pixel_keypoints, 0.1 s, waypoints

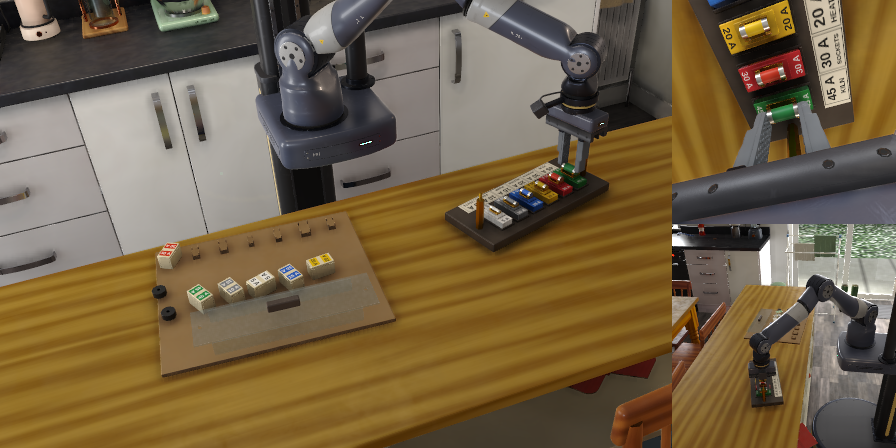R 472 -125 1395, 9 81 58, -55 -44 71, 31. Base. Camera 823, -9 -81 -58

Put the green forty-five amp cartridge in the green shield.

R737335506735418514727412498 B501500500
